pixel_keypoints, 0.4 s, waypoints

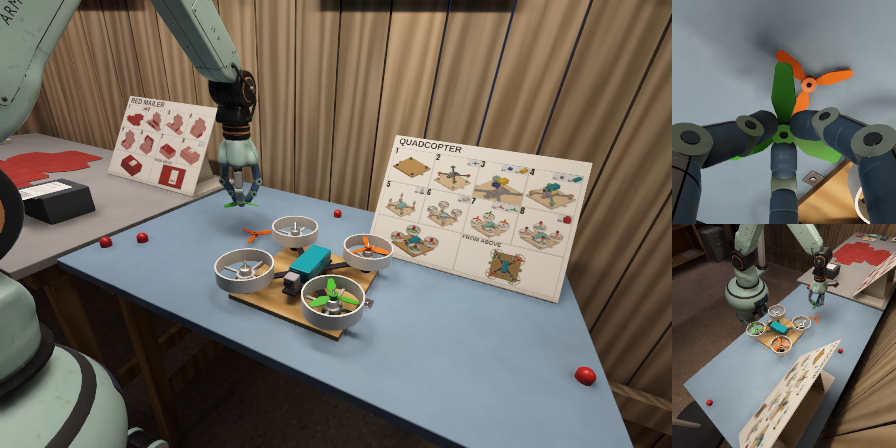R -232 -62 767, -6 89 45, 95 20 -26, 10, tips 0 -13 146, 11 7 146, -12 7 146. Base. Camera 406, 7 -89 -45

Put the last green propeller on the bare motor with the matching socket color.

R443397439440472443448474444t500508496i489494494m510495494 B500500500
